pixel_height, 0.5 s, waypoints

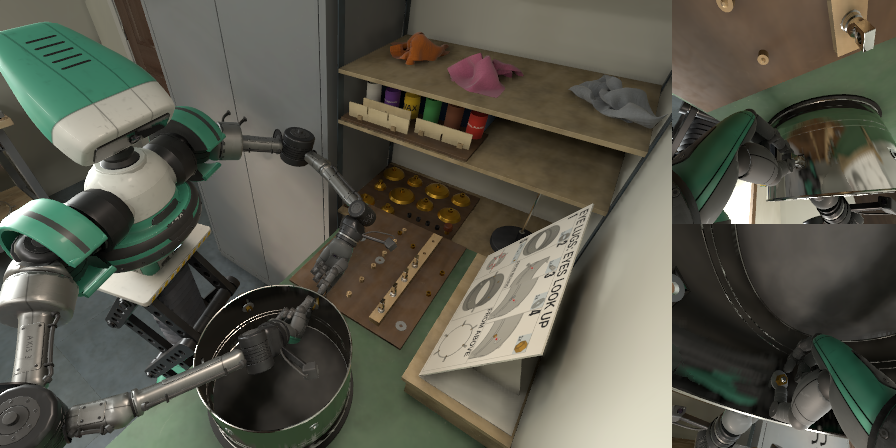R -56 719 503, 46 0 89, -15 99 7, 12, tips 17 28 107, 17 64 108, 7 44 68, -10 41 60, -22 40 54. L -35 719 539, -46 0 -89, 25 -96 -13, 0, tips 15 -38 124, 20 -52 126, 6 -45 63, -10 -43 56, -22 -42 51. Base. Camera 833, 0 68 73, 100 0 0

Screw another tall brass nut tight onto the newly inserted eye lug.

R311304111463500429499t500501500i500500500m499500506r500499506l501499504 L320290115544500582500t505486495i500514495m500500500r500500500l501500501 B500500500
